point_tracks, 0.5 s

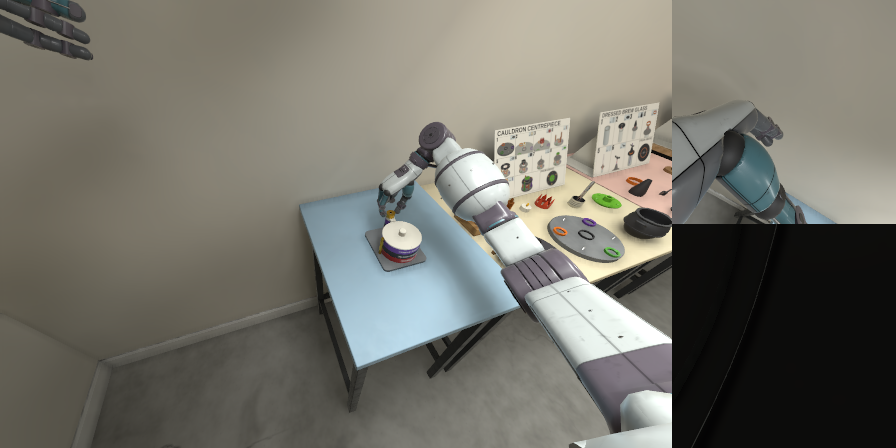R 187 -45 831, 0 72 70, -96 19 -19, 14, tips 21 36 154, 23 86 155, 8 55 87. L -384 -286 360, 73 -2 68, 66 25 -71, 119, tips 21 14 152, 30 -130 154, 6 -130 154. Base. Camera 1516, 0 -72 -70
0: (396.8, 179.6, 0.748)
1: (395.3, 208.6, 0.835)
2: (386.0, 210.5, 0.828)
3: (0.021, 0.036, 0.154)
4: (0.023, 0.086, 0.155)
5: (0.008, 0.055, 0.087)
10: (-84.6, -29.4, 0.278)
11: (66.2, 8.8, 0.311)
12: (74.7, 39.4, 0.409)
13: (0.021, 0.014, 0.152)
14: (0.030, -0.130, 0.154)
15: (0.006, -0.130, 0.154)
base: (0.000, 0.000, 0.000)

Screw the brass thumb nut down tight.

0: (396.9, 179.6, 0.747)
1: (393.5, 209.0, 0.833)
2: (388.0, 210.1, 0.829)
3: (0.002, 0.046, 0.153)
4: (0.041, 0.076, 0.154)
